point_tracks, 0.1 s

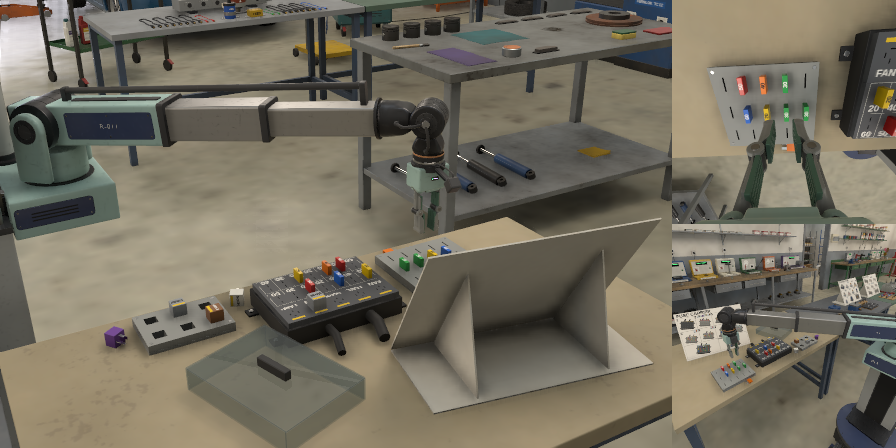R 188 -1 1626, 2 91 42, -88 21 -42, 21. Base. Camera 812, -2 -91 -42
0: (426.9, 168.7, 1.576)
1: (433.0, 220.6, 1.634)
2: (416.8, 224.6, 1.617)
base: (0.000, 0.000, 0.000)

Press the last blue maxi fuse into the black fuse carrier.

0: (444.3, 176.3, 1.623)
1: (449.9, 226.5, 1.681)
2: (434.2, 230.5, 1.664)
